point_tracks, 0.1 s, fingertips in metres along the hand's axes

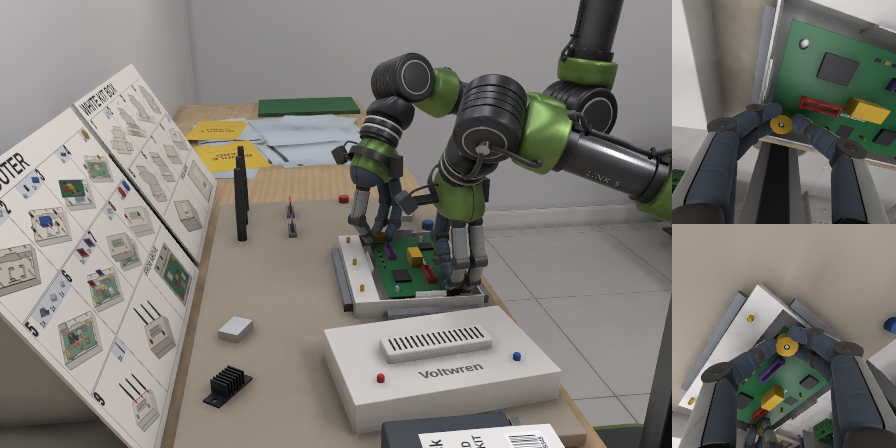R 63 15 975, 4 91 40, 64 -33 69, 13, tips 0 -15 144, 12 13 146, -12 17 146. L 157 69 836, 2 94 35, -27 -33 91, 13, tips 0 16 144, 12 -11 146, -12 -17 146. Base. Camera 435, -1 -93 -38
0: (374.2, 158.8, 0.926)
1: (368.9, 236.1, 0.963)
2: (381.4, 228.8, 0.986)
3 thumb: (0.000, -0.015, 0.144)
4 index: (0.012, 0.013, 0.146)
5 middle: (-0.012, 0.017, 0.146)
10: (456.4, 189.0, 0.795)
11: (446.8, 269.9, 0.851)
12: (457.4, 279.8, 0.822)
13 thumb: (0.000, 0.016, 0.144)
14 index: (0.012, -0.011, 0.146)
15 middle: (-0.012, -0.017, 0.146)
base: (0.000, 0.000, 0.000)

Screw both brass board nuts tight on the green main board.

0: (375.0, 160.0, 0.926)
1: (371.2, 235.7, 0.968)
2: (380.3, 231.7, 0.980)
3 thumb: (0.000, 0.000, 0.137)
4 index: (0.012, 0.001, 0.141)
5 middle: (-0.012, 0.004, 0.142)
10: (456.6, 189.5, 0.795)
11: (449.0, 272.2, 0.845)
12: (455.4, 278.3, 0.827)
13 thumb: (0.000, 0.001, 0.138)
14 index: (0.012, -0.007, 0.144)
15 middle: (-0.012, 0.002, 0.138)
